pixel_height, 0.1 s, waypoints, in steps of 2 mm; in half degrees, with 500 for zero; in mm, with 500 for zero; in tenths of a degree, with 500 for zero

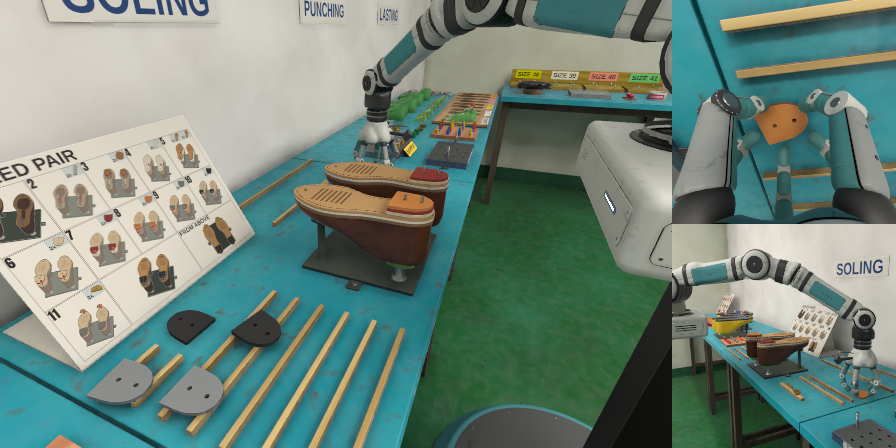R 114 385 1063, 0 100 0, -100 0 -10, 65, tips 0 -41 147, 38 -12 146, 24 33 147, -24 33 147, -39 -13 147. Base. Camera 1209, 0 48 88, 100 1 0

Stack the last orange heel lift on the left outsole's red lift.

R373171408500499499499t500501500i500500500m500500500r500500500l500501501 B499500500
